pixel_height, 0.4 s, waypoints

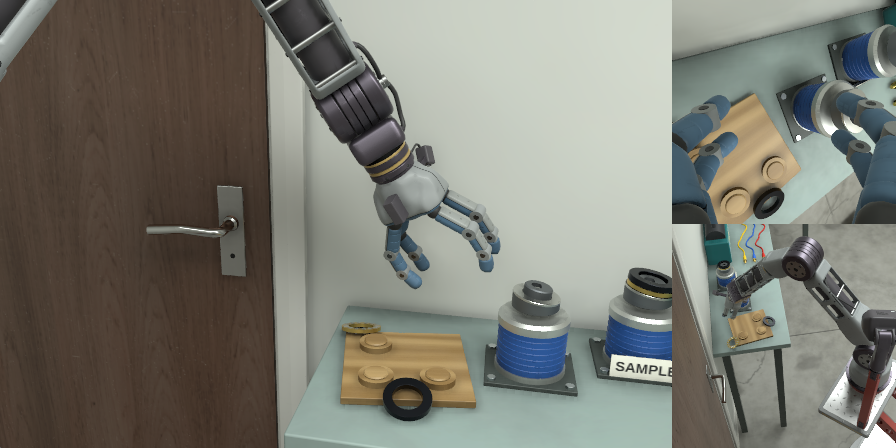R 152 343 856, 53 85 8, 76 -43 -50, 90, tips 19 -53 147, 18 53 147, -18 53 147, -18 -53 147. Base. Camera 471, 0 32 95, 100 0 0

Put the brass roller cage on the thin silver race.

R383256114531449514500t500500500i500500500m500500500r500500500 B500500500
